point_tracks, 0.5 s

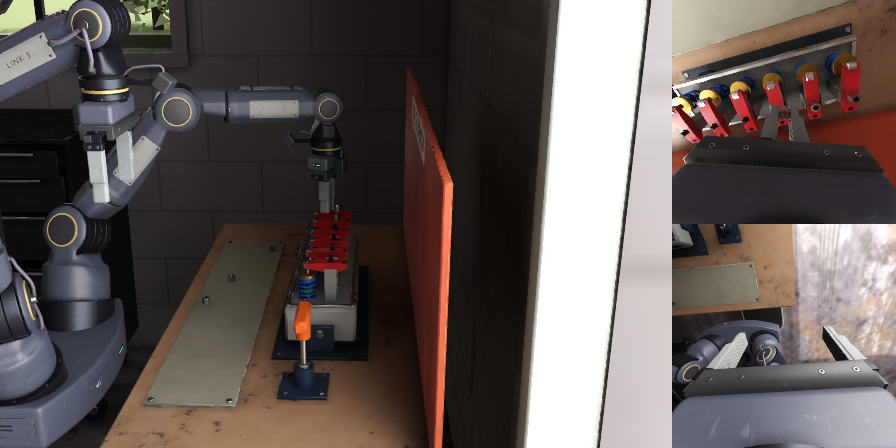R -320 -60 1144, 0 95 31, -4 31 -95, 110. L -20 -41 1764, 1 95 32, 36 -30 88, 14. Base. Camera 738, -1 -95 -32
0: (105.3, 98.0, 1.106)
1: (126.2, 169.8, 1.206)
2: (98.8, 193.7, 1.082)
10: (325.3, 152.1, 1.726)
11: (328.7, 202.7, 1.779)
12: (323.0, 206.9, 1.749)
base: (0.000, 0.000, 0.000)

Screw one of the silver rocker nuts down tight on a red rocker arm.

0: (105.0, 97.9, 1.107)
1: (125.9, 169.7, 1.206)
2: (98.5, 193.5, 1.083)
10: (333.5, 158.7, 1.714)
11: (334.5, 210.2, 1.762)
12: (333.3, 212.9, 1.743)
